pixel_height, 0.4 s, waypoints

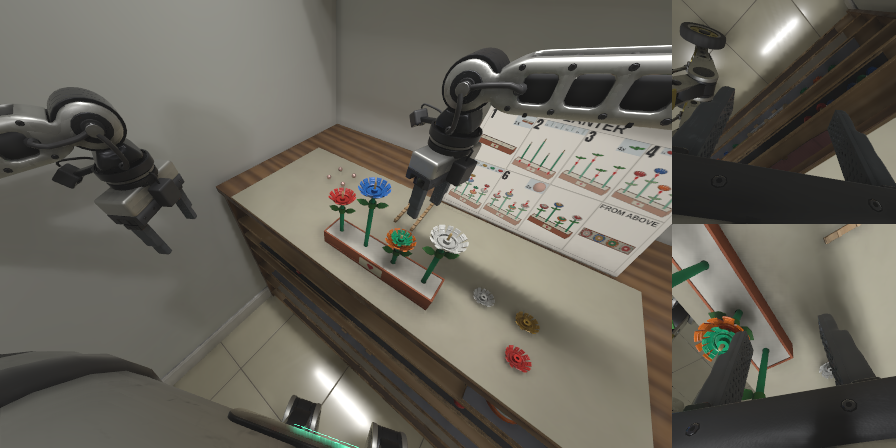R 173 294 320, 0 100 0, 83 0 56, 55. L -307 326 284, 0 100 0, 10 0 99, 78. Base. Camera 467, 0 74 68, 100 0 0

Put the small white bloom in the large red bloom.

R461211172500502499500 L176229141 B500500500
